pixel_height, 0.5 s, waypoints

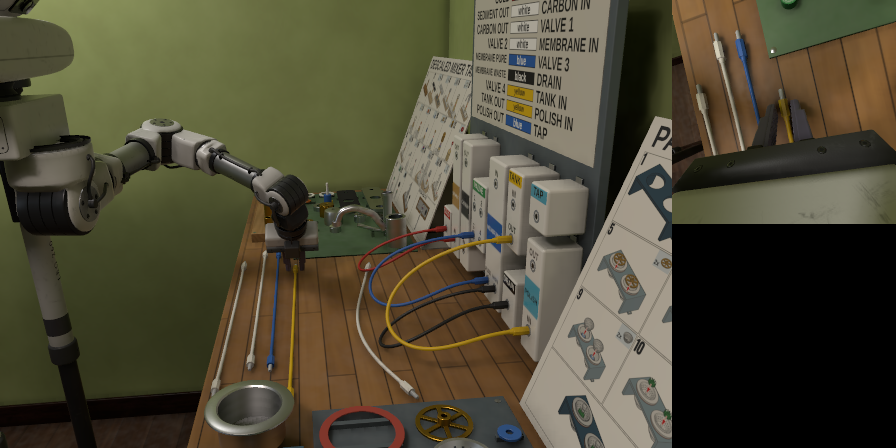R -113 485 1192, -3 87 50, 100 1 4, 20. Base. Camera 505, -1 31 95, 100 4 0

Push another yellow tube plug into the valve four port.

R294266014500499500480
